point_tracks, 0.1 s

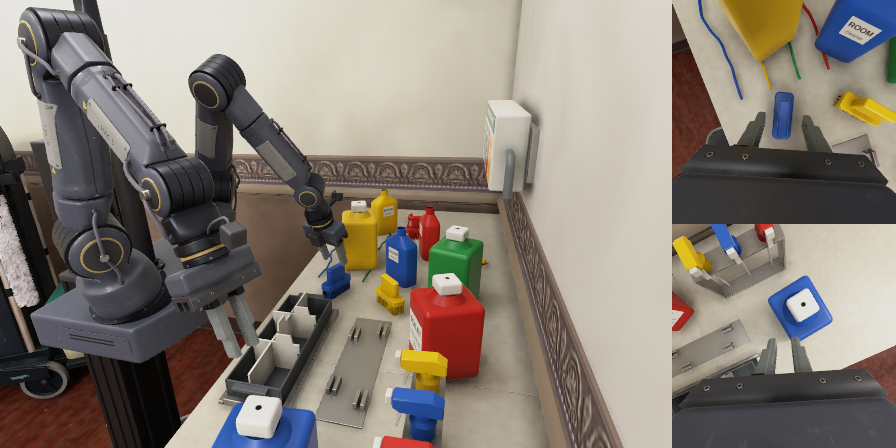R -128 160 558, 34 93 11, -60 31 -74, 20. L -4 91 1124, 26 78 57, 76 20 -62, 53. Base. Camera 593, -4 -93 -35
0: (207.4, 259.5, 0.544)
1: (251.8, 333.8, 0.573)
2: (228.8, 349.4, 0.543)
10: (321.2, 222.4, 1.055)
11: (343.9, 259.9, 1.102)
12: (323.7, 253.3, 1.146)
base: (0.000, 0.000, 0.000)

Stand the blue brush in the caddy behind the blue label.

0: (207.3, 259.7, 0.544)
1: (251.8, 334.0, 0.573)
2: (228.8, 349.6, 0.543)
10: (321.5, 223.4, 1.057)
11: (344.2, 260.7, 1.103)
12: (324.1, 254.0, 1.148)
